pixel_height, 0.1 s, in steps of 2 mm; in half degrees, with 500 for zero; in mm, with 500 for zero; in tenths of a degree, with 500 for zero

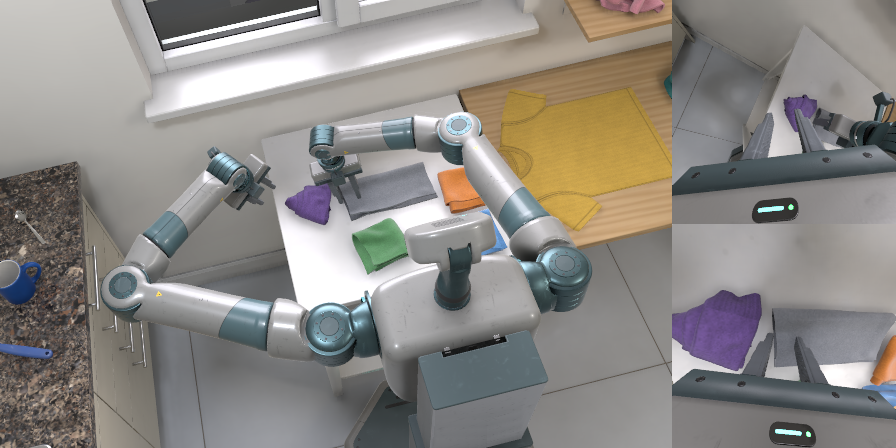R -105 1728 1151, 18 98 3, 97 -18 17, 40. L -312 1576 1071, 16 91 39, 64 -40 66, 40. Base. Camera 2536, -7 85 52, 100 8 0

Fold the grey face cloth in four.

R348197398501501500500 L264192480 B500500500
